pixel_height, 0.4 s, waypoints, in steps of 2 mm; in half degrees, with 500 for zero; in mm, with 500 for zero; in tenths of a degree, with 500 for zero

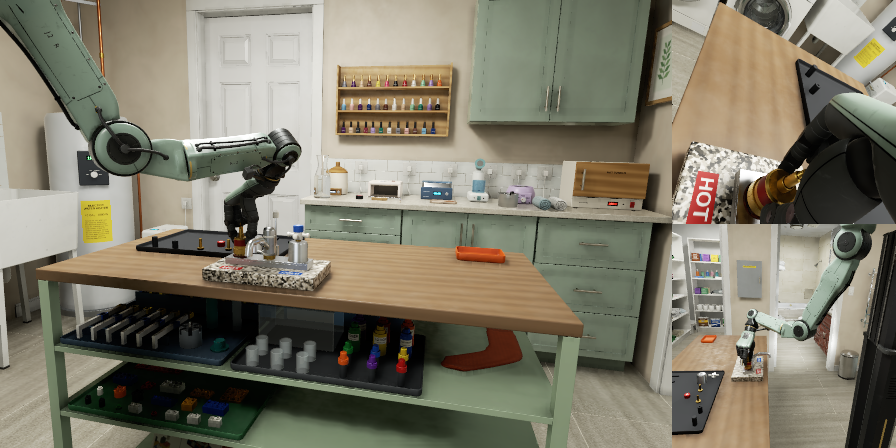R -235 227 1081, 0 100 0, -80 0 60, 18, tips 19 31 149, 20 81 151, 8 54 76, -13 51 67. Base. Camera 1143, 0 17 99, 100 -2 0

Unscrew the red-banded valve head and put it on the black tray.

R241237458500539500505t500495500i499505500m500500500r500500500
